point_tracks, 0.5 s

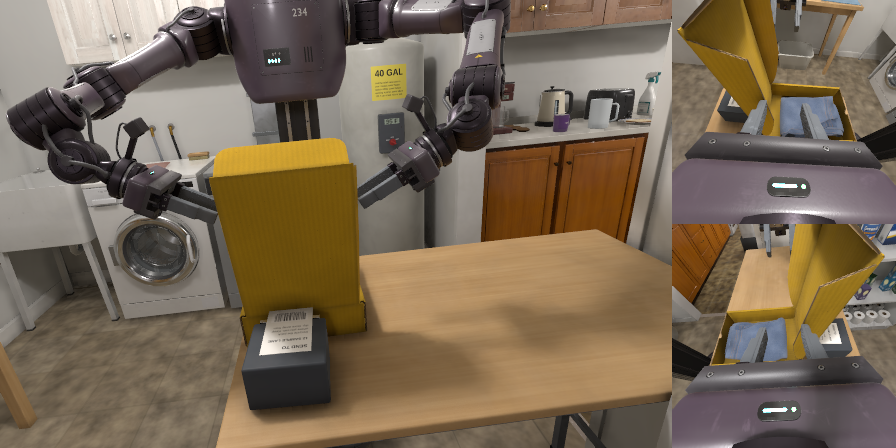R -207 -22 631, 91 36 23, 10 34 -94, 48. L 49 -50 648, -83 54 14, -7 -35 94, 48. Base. Camera 436, -8 -93 -35
0: (138.3, 182.6, 0.603)
1: (215.5, 203.8, 0.663)
2: (207.2, 216.2, 0.599)
10: (423.3, 154.9, 0.631)
11: (360.7, 189.0, 0.680)
12: (366.2, 200.0, 0.616)
base: (0.000, 0.000, 0.000)

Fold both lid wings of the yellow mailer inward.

0: (124.2, 182.6, 0.606)
1: (202.4, 203.7, 0.666)
2: (192.9, 216.0, 0.602)
10: (436.1, 152.0, 0.636)
11: (373.0, 186.0, 0.685)
12: (379.6, 196.5, 0.621)
